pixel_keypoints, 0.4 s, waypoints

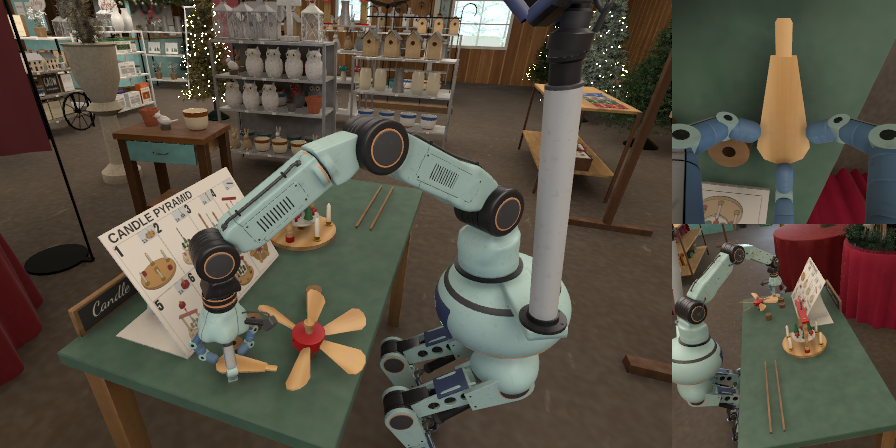R -212 277 743, -3 90 44, -60 34 -72, 44, tips 0 -32 133, 26 15 133, -25 14 132. Base. Camera 624, 2 -88 -47

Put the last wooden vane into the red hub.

R389615503401687477385709480t500511495i486491492m513492492 B500500500
